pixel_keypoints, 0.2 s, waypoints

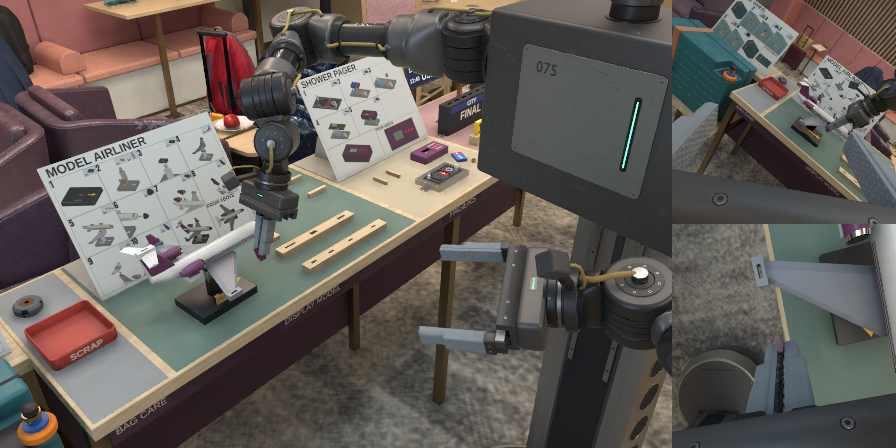R -140 44 1147, -17 94 31, -73 -33 59, 4. L 124 80 711, -90 -1 44, 30 -73 61, 110. Base. Camera 787, -3 -85 -52

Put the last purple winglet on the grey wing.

R418459470413554472407549469 L710609500614537500592669500 B500500500
